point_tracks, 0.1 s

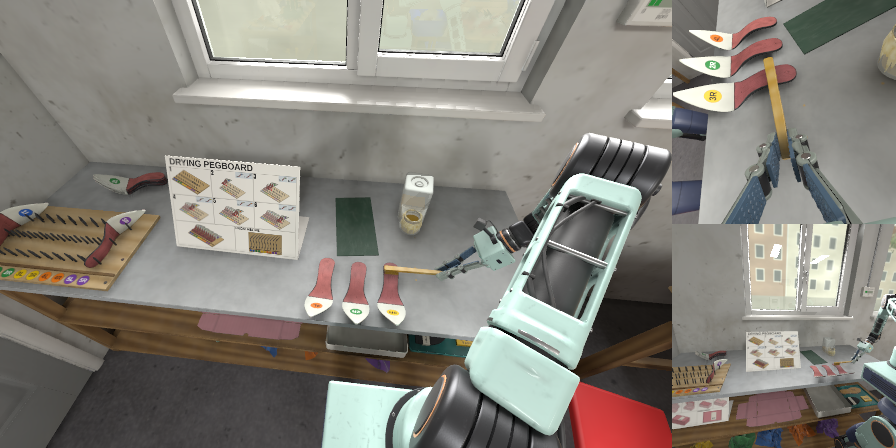R 320 143 819, -67 51 53, 11 -64 76, 13. Base. Head 6 49. Camera 757, 0 -66 -75
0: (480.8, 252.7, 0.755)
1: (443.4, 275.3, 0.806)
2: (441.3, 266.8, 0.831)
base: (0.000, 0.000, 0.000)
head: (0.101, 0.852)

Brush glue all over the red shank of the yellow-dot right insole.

0: (477.8, 246.6, 0.773)
1: (442.0, 269.9, 0.822)
2: (440.1, 263.0, 0.845)
head: (0.098, 0.850)
